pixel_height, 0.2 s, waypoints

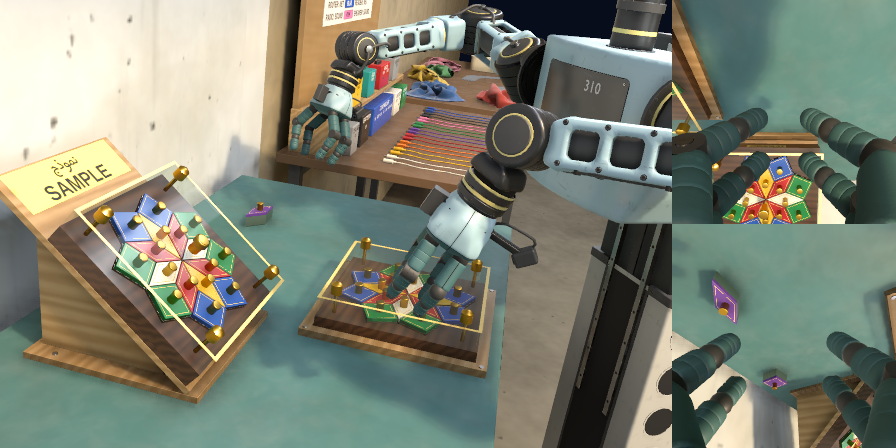R -9 350 1306, -30 91 -30, 71 0 -71, 60, tips 18 -38 131, 19 38 131, -19 38 131, -19 -38 131. L 126 349 718, -41 91 11, -26 0 -97, 22, tips 19 19 131, 19 -19 131, -19 -19 131, -19 19 131. Base. Camera 522, 4 36 93, 99 -10 0

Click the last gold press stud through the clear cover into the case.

done
